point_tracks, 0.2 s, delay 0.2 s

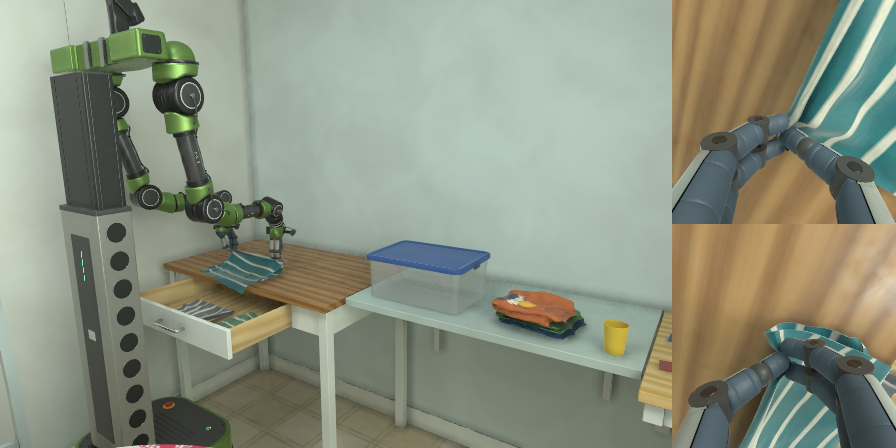R -248 143 2071, 0 99 16, -21 16 -96, 0, tips 0 -4 142, 12 6 146, -12 6 145. L -477 113 2250, 27 83 48, -30 55 -78, 0, tips 0 5 145, 12 -3 147, -12 -4 147. Base. Camera 1400, -2 -98 -20
0: (276.1, 228.8, 2.051)
1: (277.4, 256.1, 2.080)
2: (275.8, 257.2, 2.061)
3: (0.000, -0.004, 0.142)
4: (0.012, 0.006, 0.146)
5: (-0.012, 0.006, 0.145)
10: (221.5, 225.8, 2.193)
11: (230.4, 248.7, 2.242)
12: (232.4, 246.2, 2.258)
13: (0.000, 0.005, 0.145)
14: (0.012, -0.003, 0.147)
15: (-0.012, -0.004, 0.147)
base: (0.000, 0.000, 0.000)

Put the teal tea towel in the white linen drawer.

0: (283.9, 233.9, 2.090)
1: (284.6, 260.8, 2.117)
2: (283.0, 261.8, 2.098)
3: (0.000, 0.013, 0.131)
4: (0.012, -0.011, 0.136)
5: (-0.012, -0.009, 0.137)
10: (229.4, 230.1, 2.233)
11: (237.2, 253.0, 2.280)
12: (239.4, 250.6, 2.296)
13: (0.000, -0.021, 0.129)
14: (0.012, 0.017, 0.135)
15: (-0.012, 0.017, 0.135)
